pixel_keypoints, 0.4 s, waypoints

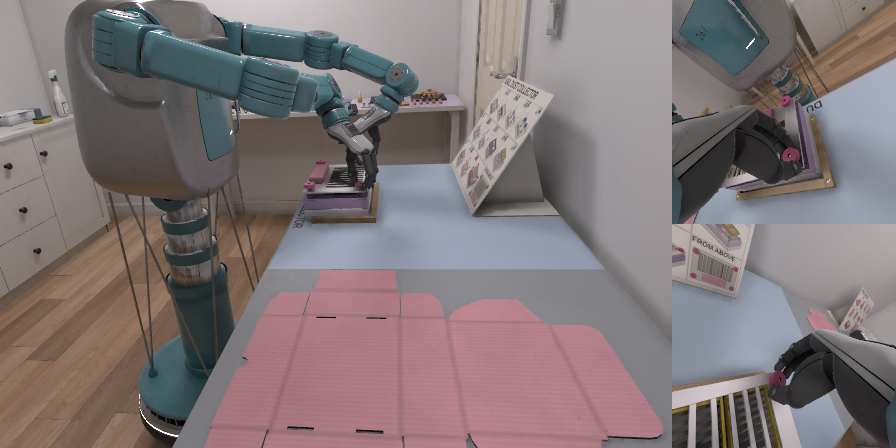R 57 -96 1064, 6 92 39, 59 28 -76, 20, tips 14 28 124, 23 64 125, 7 64 125. L 77 -174 1244, 7 92 39, 96 -16 22, 21, tips 17 -28 125, 24 -64 125, 6 -64 125. Base. Camera 418, -6 -92 -39

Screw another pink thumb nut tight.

R522357498515433495533436501t501498500i500503500m500504500 L526332498534397506520403491t499502499i500496500m500496500
